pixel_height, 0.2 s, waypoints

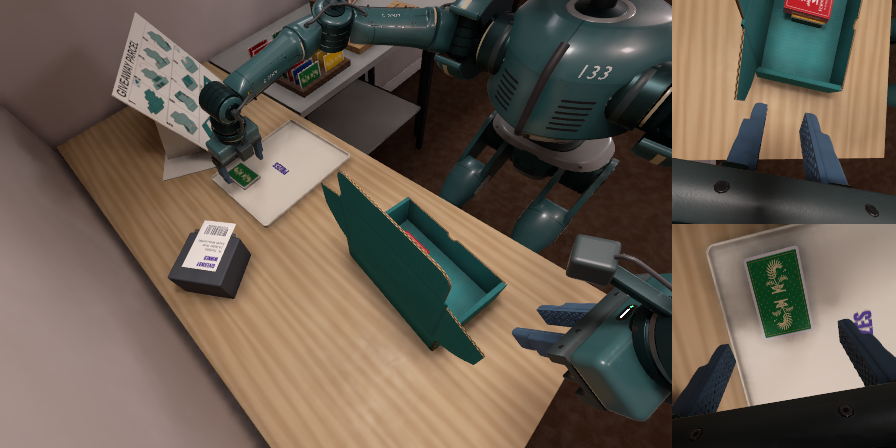R -297 546 552, -18 97 16, 68 1 73, 91. L 175 363 93, -24 91 35, 82 0 57, 30. Base. Camera 617, -10 83 55, 99 12 0

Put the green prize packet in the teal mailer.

R240170028500498500484 L539326253500500500500 B500500499
